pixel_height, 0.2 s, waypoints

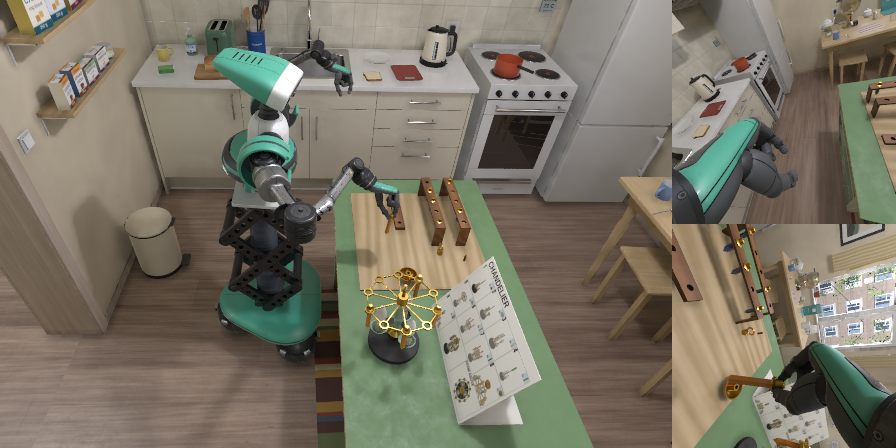R 235 1031 1173, 26 81 -52, 94 -8 33, 1, tips 16 35 124, 16 58 125, 6 45 63, -10 43 56, -22 41 51. L 72 898 1839, 14 97 -22, -85 0 -53, 16, tips 15 -25 124, 15 -69 126, 6 -43 74, -10 -40 66, -22 -39 59. Base. Camera 1278, 3 68 73, 100 -4 0

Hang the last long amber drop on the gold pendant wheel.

R388223287492487496499t502516494i502484494r500499500l500500500 L344091380500500500501t500501500i499500500m500500500r500500500l500500500 B500500500
